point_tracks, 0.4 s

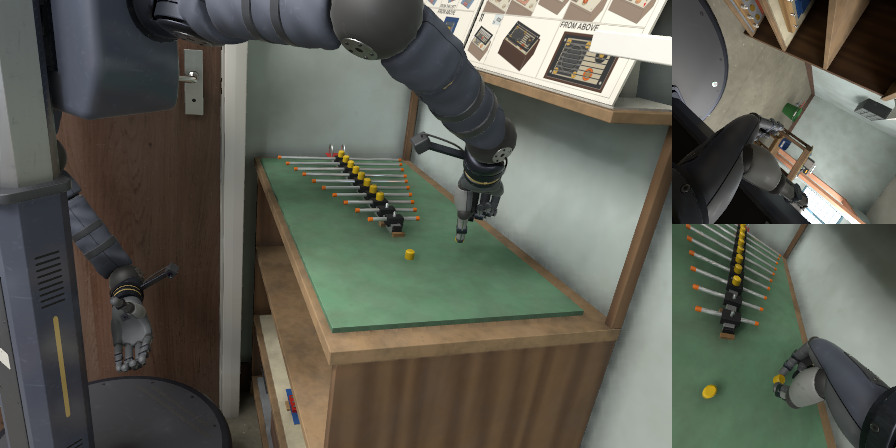R 222 14 959, -8 92 39, 27 -35 90, 3, tips 15 35 124, 15 62 125, 7 44 73, -9 40 65, -21 39 58. L -383 197 994, 11 -10 -99, -40 -92 5, 96, tips 15 12 123, 21 -106 124, 4 -106 125, -13 -107 122, -28 -104 102. Base. Camera 1217, 9 -92 -38
0: (472.6, 166.3, 0.912)
1: (459.8, 233.5, 0.949)
2: (460.6, 228.8, 0.969)
3: (0.015, 0.035, 0.124)
4: (0.015, 0.062, 0.125)
5: (0.007, 0.044, 0.073)
6: (-0.009, 0.040, 0.065)
7: (-0.021, 0.039, 0.058)
10: (142.5, 324.3, 1.113)
11: (114.8, 300.8, 0.997)
12: (138.8, 359.2, 0.991)
13: (0.015, 0.012, 0.123)
14: (0.021, -0.106, 0.124)
15: (0.004, -0.106, 0.125)
16: (-0.013, -0.107, 0.122)
17: (-0.028, -0.104, 0.102)
base: (0.000, 0.000, 0.000)

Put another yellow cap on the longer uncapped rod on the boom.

0: (441.0, 138.0, 0.950)
1: (429.9, 203.5, 0.988)
2: (431.1, 200.0, 1.006)
3: (0.016, 0.046, 0.120)
4: (0.017, 0.052, 0.122)
5: (0.007, 0.044, 0.069)
6: (-0.010, 0.040, 0.061)
7: (-0.020, 0.040, 0.054)
10: (142.5, 324.2, 1.113)
11: (114.8, 300.8, 0.997)
12: (138.8, 359.1, 0.991)
